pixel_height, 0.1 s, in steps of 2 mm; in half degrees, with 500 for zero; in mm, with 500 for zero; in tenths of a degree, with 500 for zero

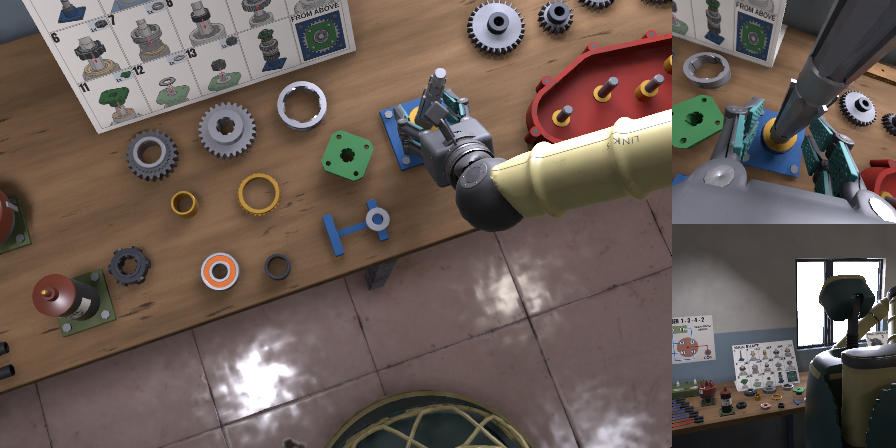R 126 991 355, -23 71 67, 94 -1 33, 62. Base. Camera 1822, 0 98 20, 100 0 0

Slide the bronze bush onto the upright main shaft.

R432132425499500500500 B500500500
